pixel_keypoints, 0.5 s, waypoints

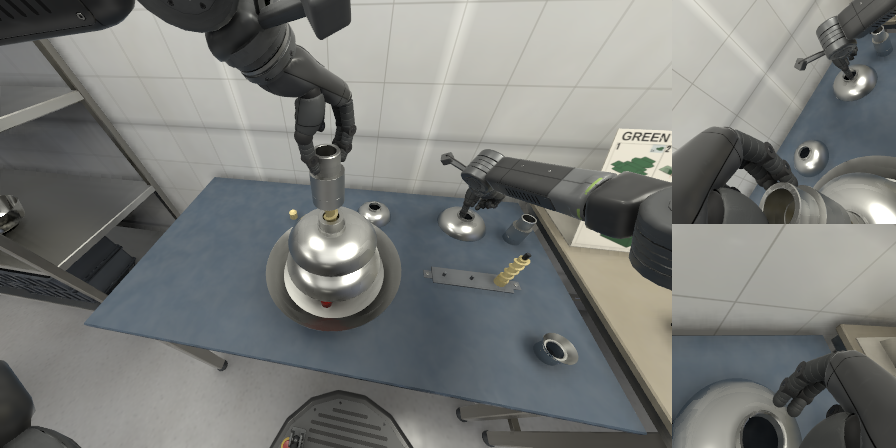R 413 -45 691, 3 67 75, 81 -45 37, 49, tips 15 15 125, 24 78 125, 6 79 125, -10 40 66, -22 39 59. L -13 -96 324, 2 68 74, -64 58 -51, 34, tips 15 -22 124, 24 -70 126, 6 -72 125, -10 -43 56, -22 -41 51. Base. Head 10 39. Camera 558, -3 -68 -74

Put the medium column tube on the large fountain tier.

R650429501624485498639469503t500500500r500500500l500501498 L486265533482419535499401511t501478494i499511498m500512496r500501500l500500500 B500500500
